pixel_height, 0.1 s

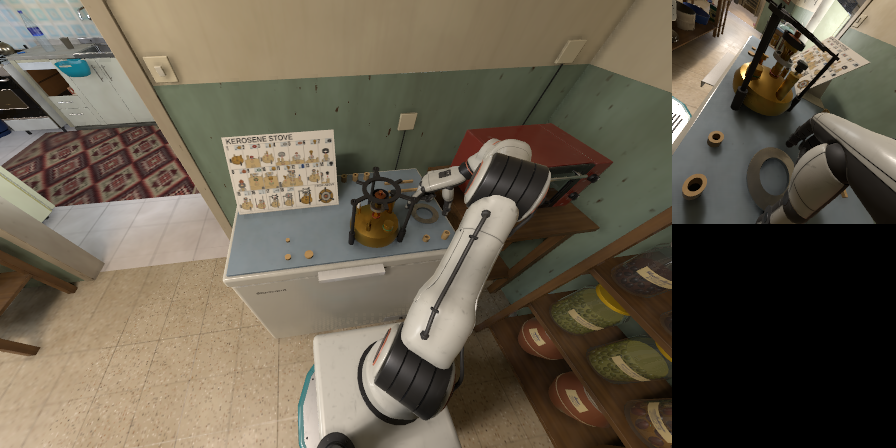R 368 661 635, 0 100 0, -97 0 25, 88, tips 21 -8 177, 21 141 178, 9 62 106, -14 57 94, -30 56 85. Base. Head -8 50. Camera 708, 0 77 64, 100 0 0

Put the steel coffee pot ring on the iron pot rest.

R425209042500500500501t500500500i500500500m500500500r500500500l500500500 B500500500
